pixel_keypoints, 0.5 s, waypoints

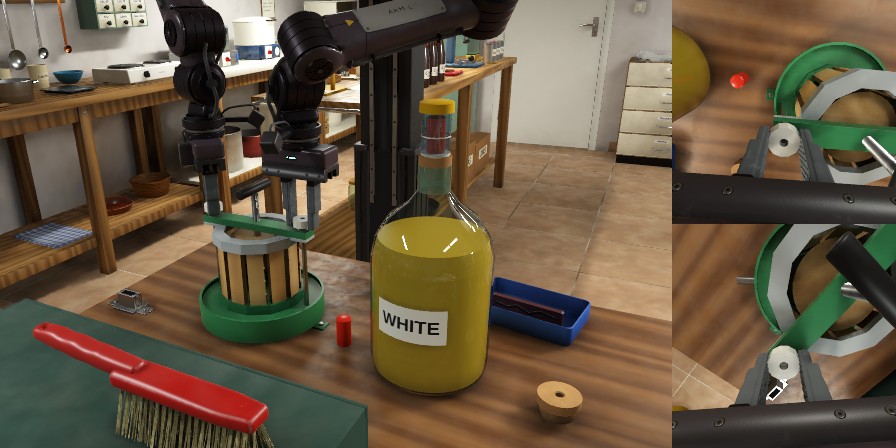R -213 -33 1009, 2 93 36, 29 33 -90, 29. L -53 -7 929, 2 93 36, -88 -15 44, 29. Base. Camera 511, -3 -93 -36

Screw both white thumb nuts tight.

R369369501383466495369475507 L462382500462486507469498493 B500500500
